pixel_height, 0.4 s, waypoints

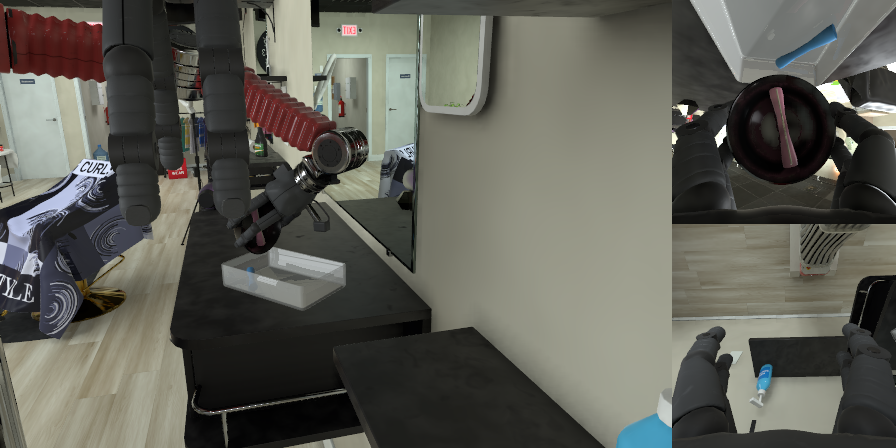R -80 38 263, 0 100 0, -24 0 97, 126, tips 18 -74 147, 18 74 147, -18 74 147, -18 -74 147. L -155 241 852, -68 62 38, -49 0 -87, 94, tips 19 56 147, 18 -54 147, -18 -47 147, -18 47 147. Camera 318, -1 27 96, 100 2 0

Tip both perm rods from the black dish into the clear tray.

R193163280 L256224078501500502485t499490501i501513501m501509500r501491500
